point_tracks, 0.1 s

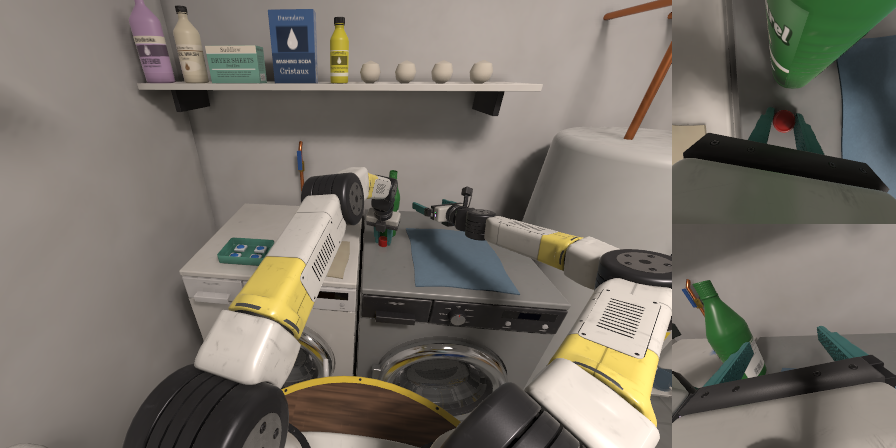R 350 -73 1013, -21 -29 93, 98 -11 19, 110. L 181 62 1045, 13 67 73, 92 19 -33, 34. Camera 579, 0 -88 -48
0: (448.7, 211.3, 0.901)
1: (413.1, 205.0, 1.000)
2: (444.9, 201.7, 1.025)
10: (382.3, 217.8, 0.957)
11: (389.4, 240.7, 1.036)
12: (375.4, 237.7, 1.054)

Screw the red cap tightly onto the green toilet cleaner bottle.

0: (448.7, 211.3, 0.900)
1: (413.1, 205.0, 1.000)
2: (445.0, 201.7, 1.025)
10: (381.9, 217.5, 0.954)
11: (384.9, 239.6, 1.038)
12: (379.7, 238.5, 1.045)
